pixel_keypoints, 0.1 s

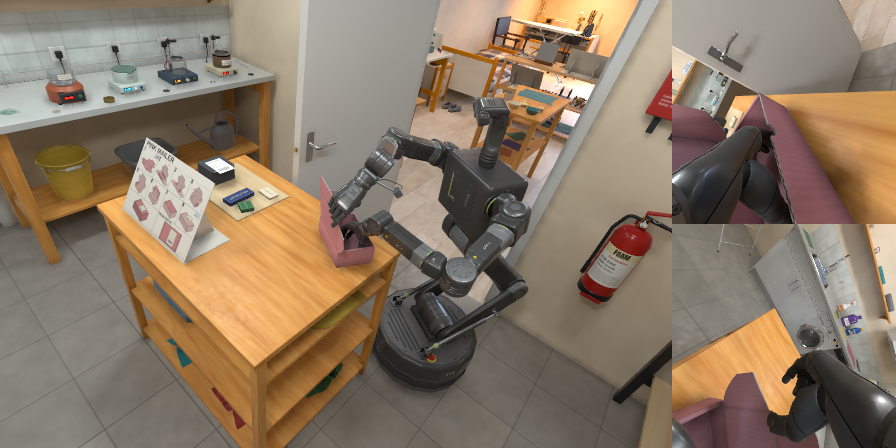R 11 -14 1223, -36 54 76, -57 51 -64, 29, tips 15 17 124, 15 78 125, 6 44 74, -10 40 66, -22 39 60. L 58 83 1463, -37 77 52, 30 63 -72, 96, tips 15 12 122, 21 -102 125, 4 -106 125, -12 -107 122, -28 -103 103. Base. Camera 1807, 11 -79 -60

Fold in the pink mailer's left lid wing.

R514468513503492515494507510t500500500i500500500m500500500r500500500l500500500 L527497504518548506509521501t504495501i501510502m500500500r500500500l500499500 B500500500
